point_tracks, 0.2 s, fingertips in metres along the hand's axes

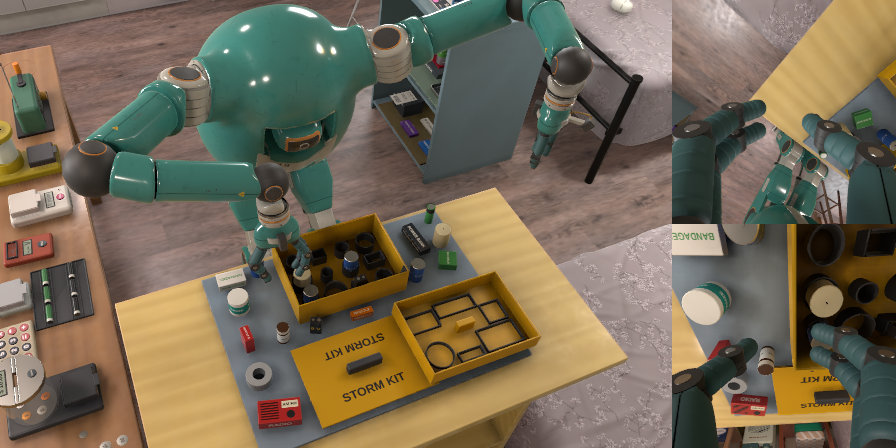R -110 97 1318, 4 73 68, 93 -28 25, 47, tips 0 -33 145, 12 32 146, -12 32 147. L 442 -150 1405, -3 64 76, -47 66 -58, 32, tips 0 25 146, 12 -24 147, -12 -24 147. Base. Camera 1893, 3 -64 -76
0: (275.1, 227.6, 1.237)
1: (265.6, 275.2, 1.310)
2: (296.6, 265.3, 1.327)
3 thumb: (0.000, -0.033, 0.145)
4 index: (0.012, 0.032, 0.146)
5 middle: (-0.012, 0.032, 0.147)
10: (553.3, 111.5, 1.313)
11: (533.9, 161.4, 1.390)
12: (540.9, 147.0, 1.420)
13 thumb: (0.000, 0.025, 0.146)
14 index: (0.012, -0.024, 0.147)
15 middle: (-0.012, -0.024, 0.147)
base: (0.000, 0.000, 0.000)

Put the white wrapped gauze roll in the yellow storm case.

0: (250.0, 231.4, 1.236)
1: (241.6, 279.8, 1.307)
2: (273.2, 270.0, 1.324)
3 thumb: (0.000, -0.032, 0.145)
10: (553.3, 111.6, 1.314)
11: (533.9, 161.5, 1.390)
12: (540.9, 147.1, 1.420)
